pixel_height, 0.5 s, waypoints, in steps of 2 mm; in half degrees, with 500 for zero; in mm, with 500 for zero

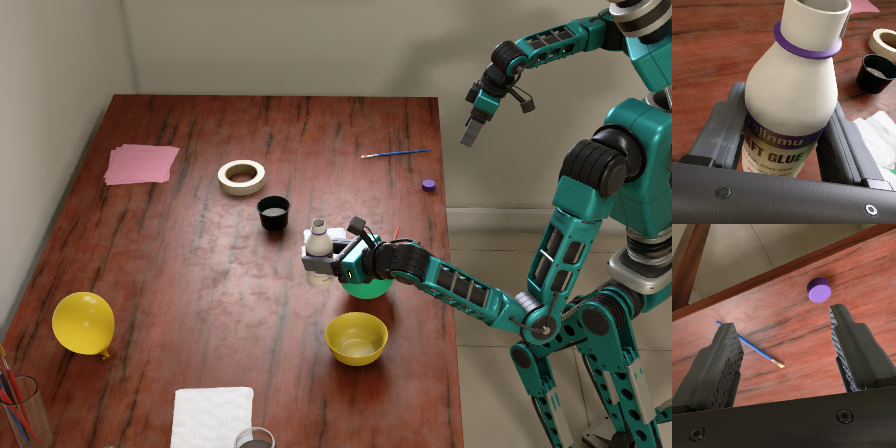R 289 1181 1797, -33 94 6, -27 -3 -96, 66. L -54 1154 1340, -80 33 51, 54 0 84, 51. Camera 2075, -1 63 78, 100 2 0

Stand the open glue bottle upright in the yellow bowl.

R469131447500500500500 L348302444499498500477
